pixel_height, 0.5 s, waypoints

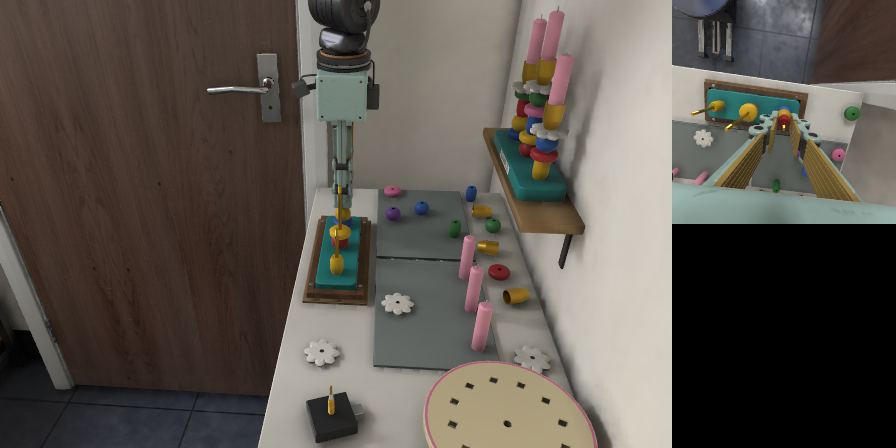R 10 497 881, 0 100 0, 8 0 100, 22. Base. Camera 599, 0 54 84, 100 1 0

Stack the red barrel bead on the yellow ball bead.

R342193098500498499492 B500500500
